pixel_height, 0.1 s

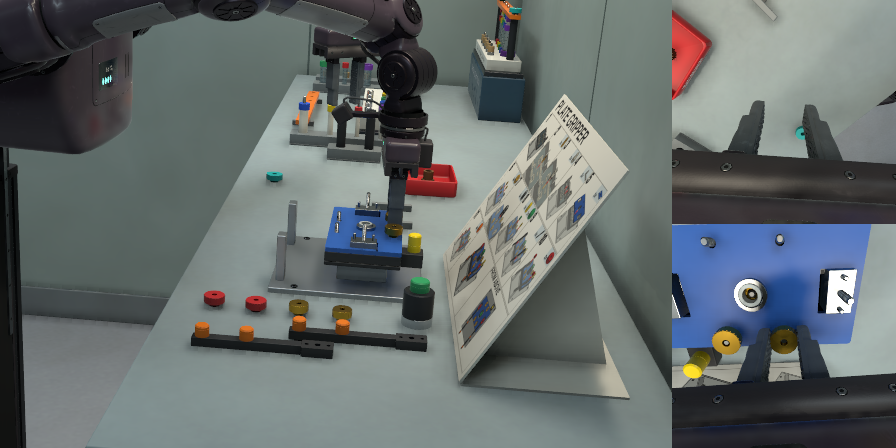R 113 444 1392, 0 100 0, 1 0 100, 24. L 35 343 1728, 0 100 0, -83 0 -56, 36. Base. Camera 525, 2 32 95, 100 -6 0

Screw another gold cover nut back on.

R393214081499555500477 L343097182
